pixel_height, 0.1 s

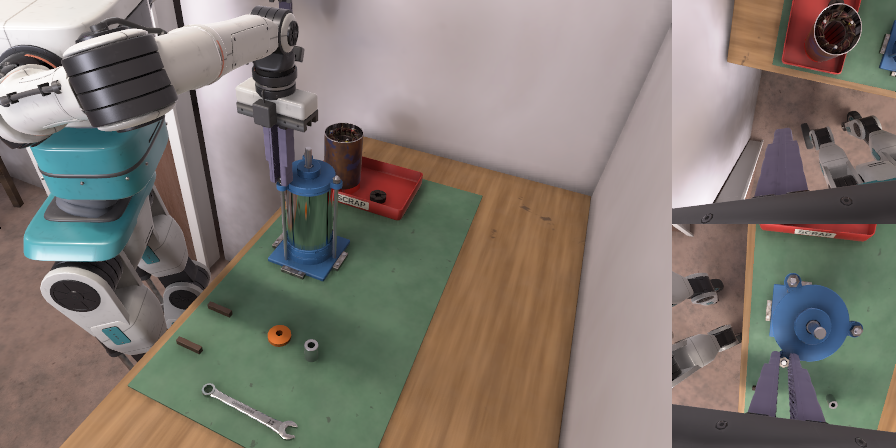R -87 510 724, 0 100 0, 88 0 -47, 12. L -104 435 1139, 0 100 0, -9 0 -100, 0. Base. Camera 737, 2 65 76, 100 -2 0

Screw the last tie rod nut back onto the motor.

R280175227500555500488 L287046302 B500500500
